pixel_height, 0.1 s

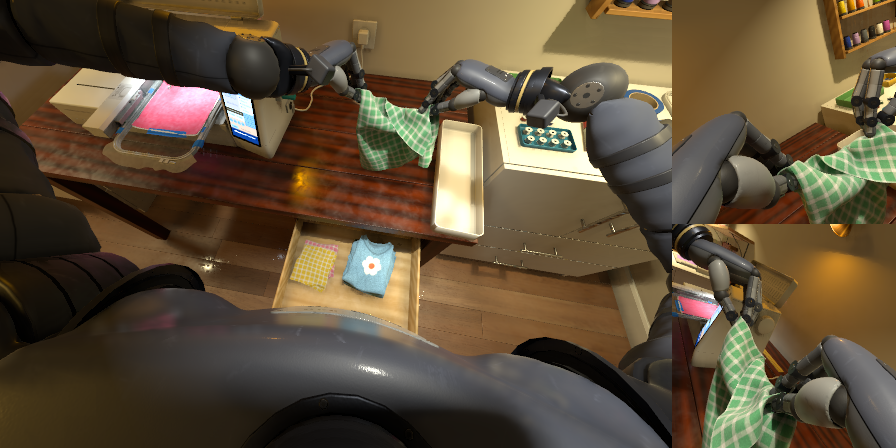R 186 324 401, -51 84 21, -54 -50 67, 0, tips 14 44 125, 21 54 126, 1 51 127, -13 47 122, -28 49 110. L 46 307 427, 53 83 16, -43 43 -80, 0, tips 15 -42 125, 21 -51 126, 4 -46 125, -13 -47 122, -27 -49 109. Base. Camera 802, 0 91 42, 100 0 0

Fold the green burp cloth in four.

R422117462494508504500t507542477i498476489m504486492r500501500l500500500 L359078525512500510500t506463479i497523488m501510494r500500500l500500500 B500500500
